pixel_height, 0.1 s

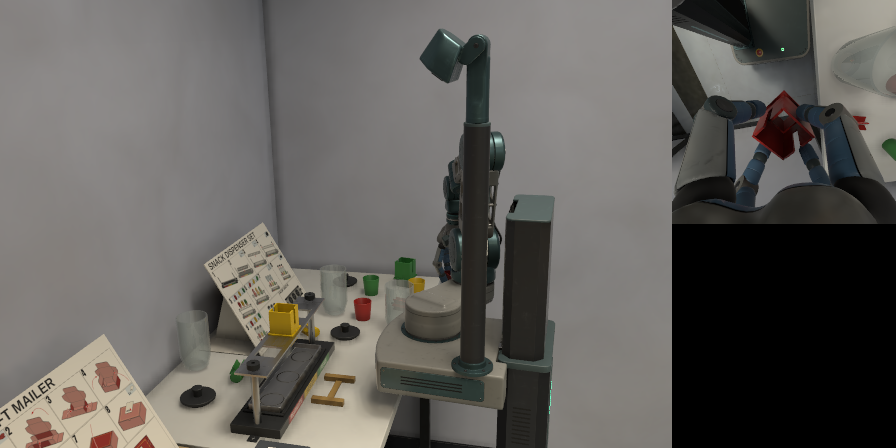R 323 682 1785, 0 100 0, -31 0 95, 71, tips 0 -45 158, 36 0 162, 0 45 158, -35 0 162. Base. Camera 851, -1 28 96, 100 4 0

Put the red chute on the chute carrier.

R455274170500500500500t500500500i492500498m500500500r508500498 B513500520
